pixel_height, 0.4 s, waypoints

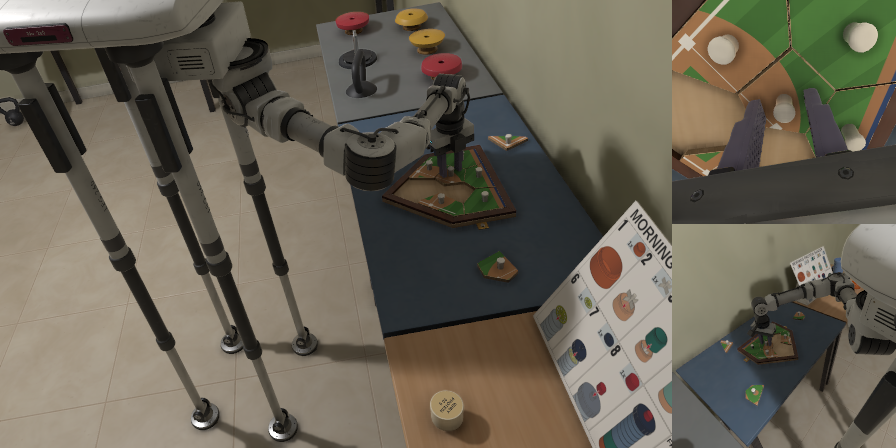R 168 889 1198, 1 100 0, 90 0 44, 34. Base. Camera 929, -9 65 75, 99 14 0

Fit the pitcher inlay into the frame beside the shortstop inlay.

R438153068500500500500 B500500500
